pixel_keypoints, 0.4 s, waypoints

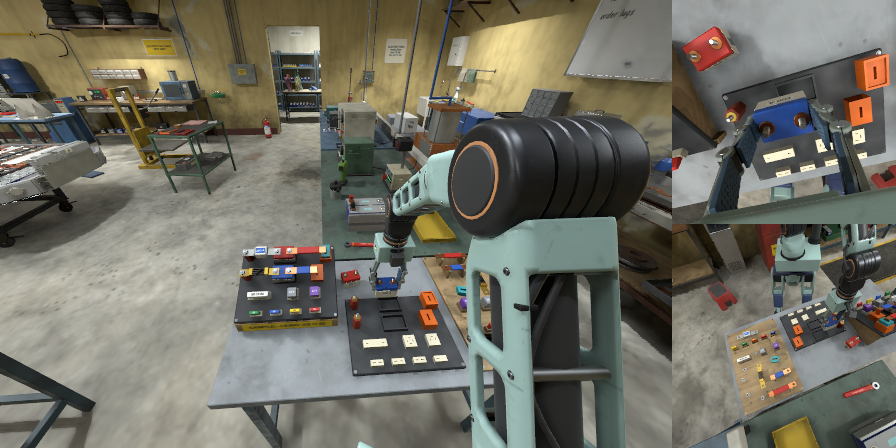R 156 184 701, 0 80 60, 100 -3 3, 65. Base. Camera 691, 0 -81 -59

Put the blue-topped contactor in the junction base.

R567583462548623465573622464 B499500500
